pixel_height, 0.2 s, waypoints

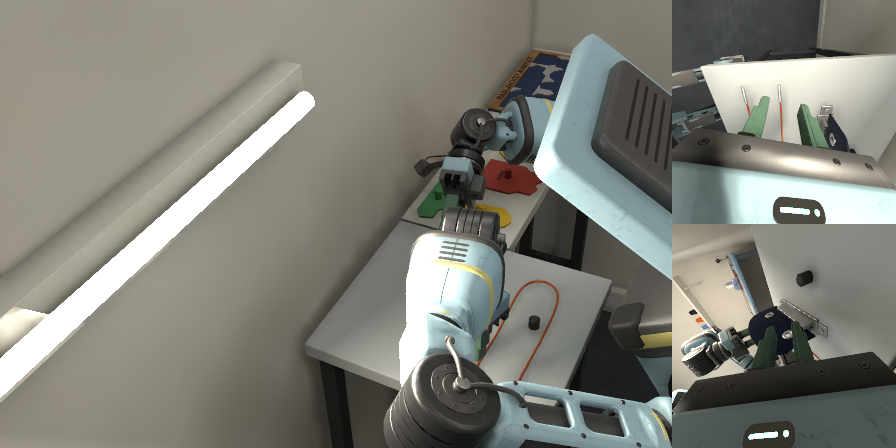R 117 891 1067, -32 42 -85, 21 90 37, 22. L 116 886 802, -1 100 0, -69 0 72, 40. Base. Camera 969, -5 63 78, 100 9 0

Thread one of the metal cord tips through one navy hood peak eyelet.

R447242070494499502500 L474341066501471500500 B500500500
